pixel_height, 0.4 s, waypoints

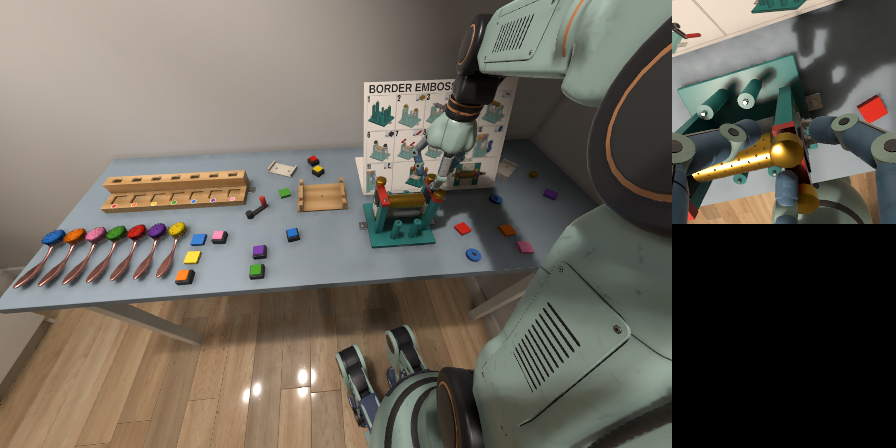R 230 360 415, -1 100 0, 75 1 -67, 42, tips 0 -27 146, 26 14 146, -25 17 146. Base. Camera 507, 0 80 60, 100 0 0

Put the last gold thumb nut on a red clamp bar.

R439165175501485500501t500499500i500501501m499498501 B500500500
